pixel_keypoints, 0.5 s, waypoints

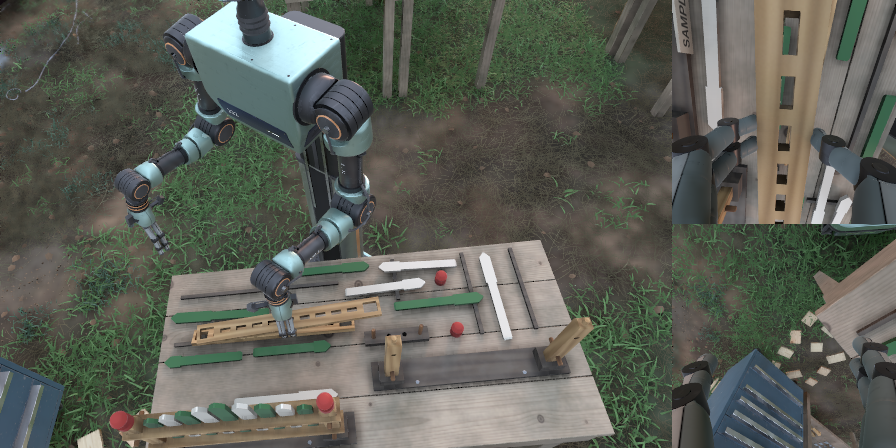R -595 39 1416, -15 62 77, 81 52 -26, 126, tips 0 -75 146, 12 74 147, -12 74 147. L -128 257 1210, 8 56 82, -14 -81 57, 46, tips 0 32 145, 12 -31 146, -12 -31 147. Base. Camera 1323, -8 -56 -82

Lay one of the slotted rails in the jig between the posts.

R305480500296499500328535500 L444613500451628496453654503t500476493i500519495m500520495 B499500649
